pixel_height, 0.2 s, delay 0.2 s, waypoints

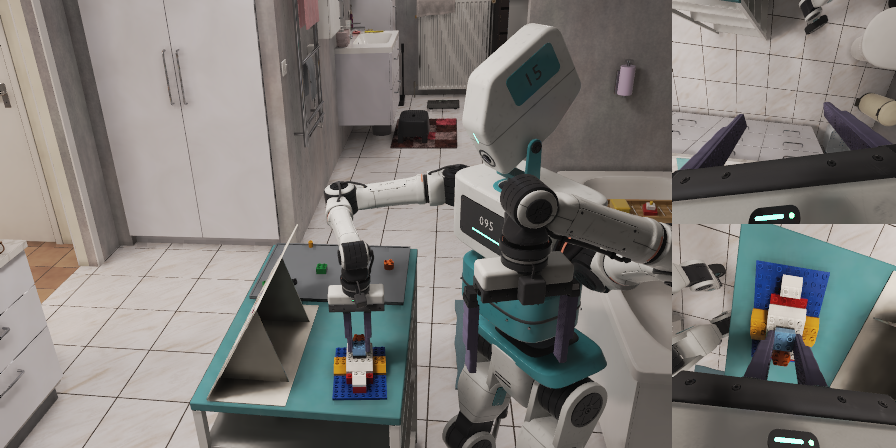R 3 943 1256, 0 100 5, -100 0 4, 30. L 239 617 775, 0 100 0, 99 0 10, 128. Base. Camera 1016, -2 44 90, 100 6 0

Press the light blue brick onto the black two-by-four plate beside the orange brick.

R358348061500500500470 L515356399500501500500 B500500500
